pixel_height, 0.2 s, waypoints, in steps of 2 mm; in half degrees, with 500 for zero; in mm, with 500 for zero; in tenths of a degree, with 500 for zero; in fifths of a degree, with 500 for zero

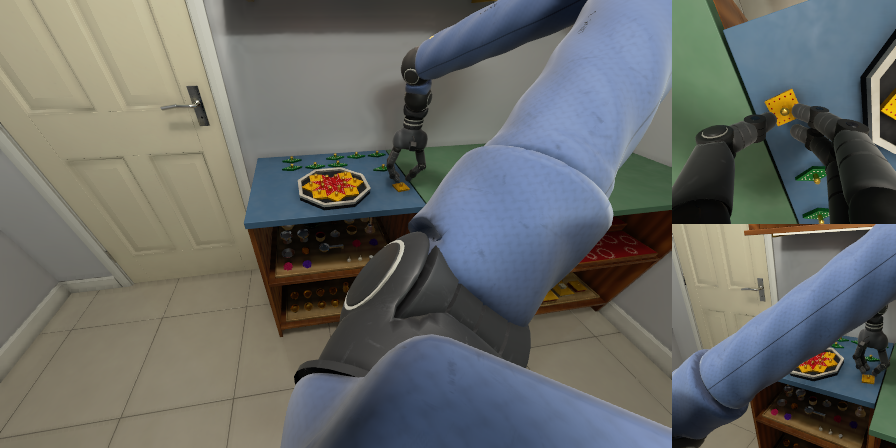R 245 442 817, 0 100 0, -98 0 18, 18, tips 0 -21 176, 15 19 178, -15 20 178. Base. Head -64 39. Camera 1271, 0 63 77, 100 0 0

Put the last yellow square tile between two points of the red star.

R401179406500501501486t500507501i500491500m500491500 B500500500 E505500
